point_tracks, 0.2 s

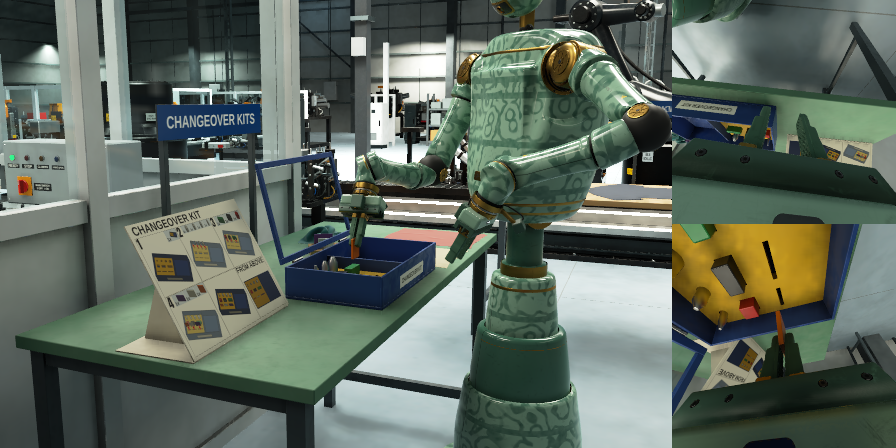R 49 45 1755, -20 93 -30, 91 6 -41, 5. L 269 69 1546, -40 81 42, -55 15 -82, 37. Base. Camera 504, -1 -98 -17
0: (363.1, 197.4, 1.791)
1: (349.8, 240.4, 1.760)
2: (358.8, 241.1, 1.750)
10: (481.0, 210.1, 1.495)
11: (449.3, 256.4, 1.522)
12: (459.9, 251.6, 1.569)
base: (0.000, 0.000, 0.000)

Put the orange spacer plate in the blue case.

0: (361.1, 210.5, 1.783)
1: (348.4, 253.8, 1.750)
2: (355.7, 254.5, 1.742)
10: (481.1, 210.1, 1.495)
11: (449.4, 256.3, 1.522)
12: (460.0, 251.5, 1.569)
